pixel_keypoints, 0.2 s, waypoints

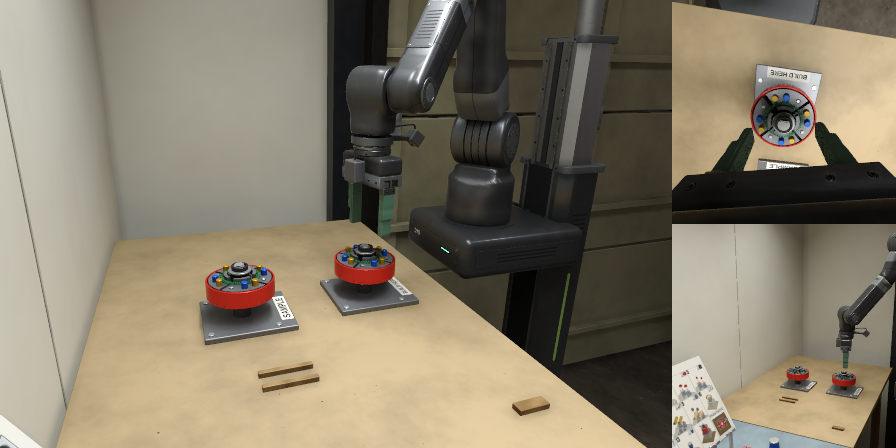R 58 -3 832, -2 95 31, 53 27 -80, 75. Base. Camera 395, 1 -95 -31

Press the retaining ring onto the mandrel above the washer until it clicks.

R544356495525450496557468495 B500500500
